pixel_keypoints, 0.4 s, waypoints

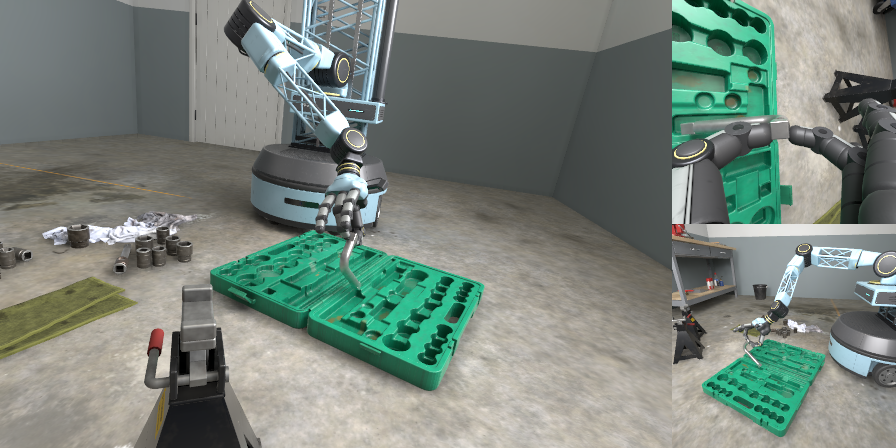R 31 38 905, -1 89 -46, -40 -42 -81, 14, tips 0 -23 159, 30 94 177, 0 14 160, -30 94 176. Camera 528, 12 -94 -31

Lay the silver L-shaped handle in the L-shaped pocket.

R507503418504579469500580481t500515491i500500500m500482489r500500500
